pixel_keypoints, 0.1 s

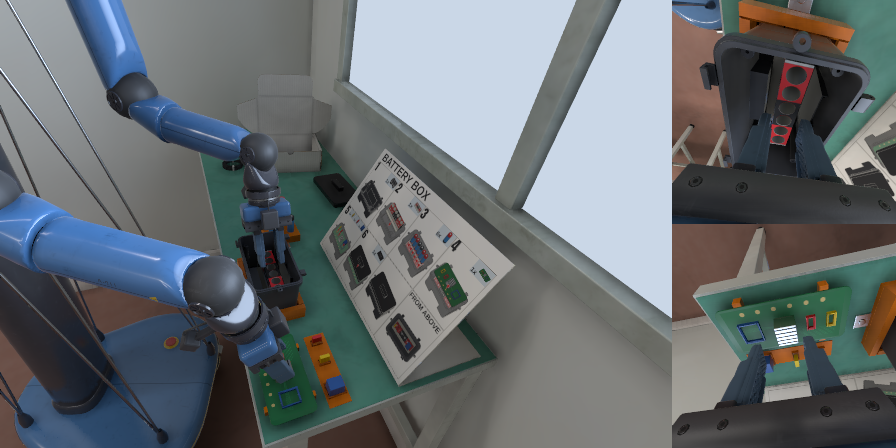R -94 230 606, 27 68 68, -37 -58 73, 44. L -139 73 768, 5 95 31, 92 -17 35, 30. Base. Camera 621, 8 -80 -60

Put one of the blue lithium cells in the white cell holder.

R413650500 L425442501445519507423528501 B500500500
